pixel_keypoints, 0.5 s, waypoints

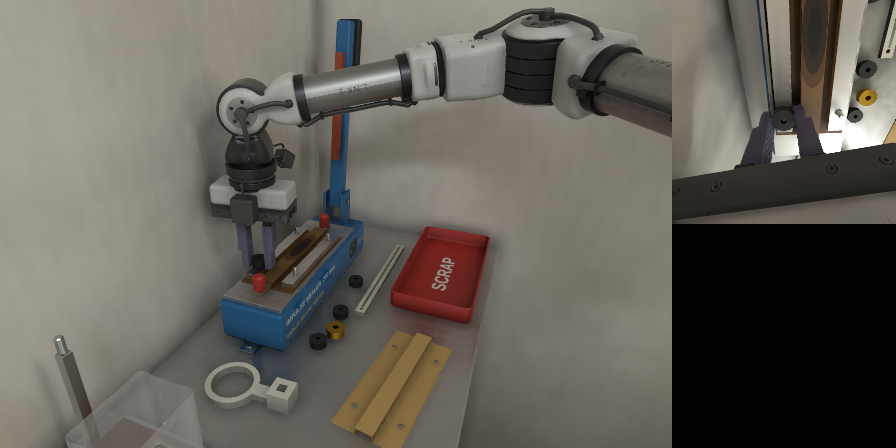R -115 52 668, 0 90 43, 98 10 -20, 24. Base. Camera 428, 0 -90 -43

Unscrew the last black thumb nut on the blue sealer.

R416437501402550489441547513 B500500500
